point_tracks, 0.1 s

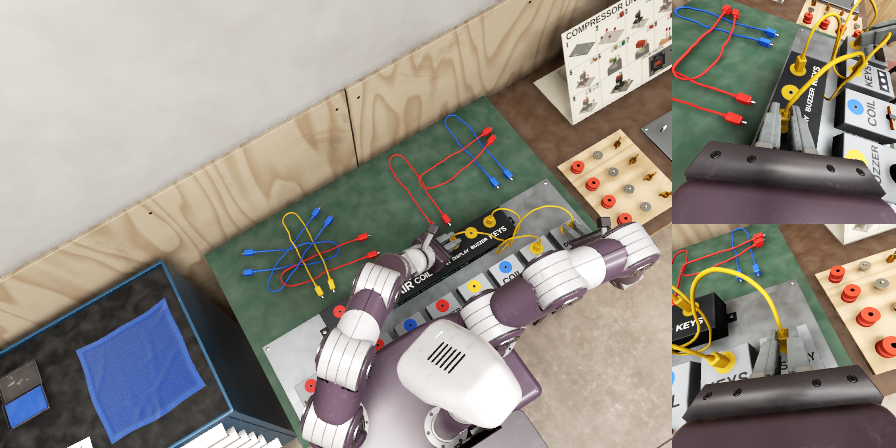R 624 12 1545, -20 -45 87, 93 -36 2, 15. L 312 44 1562, 69 -29 66, 63 68 -37, 15. Base. Camera 1554, -12 -39 -91
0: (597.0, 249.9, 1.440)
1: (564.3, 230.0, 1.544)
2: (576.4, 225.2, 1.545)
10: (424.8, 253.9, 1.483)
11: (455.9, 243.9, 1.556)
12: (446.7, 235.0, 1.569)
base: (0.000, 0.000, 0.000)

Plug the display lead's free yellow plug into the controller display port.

0: (595.3, 249.3, 1.444)
1: (565.3, 229.2, 1.549)
2: (572.2, 226.5, 1.550)
10: (425.1, 255.1, 1.487)
11: (453.9, 243.4, 1.564)
12: (448.7, 238.3, 1.571)
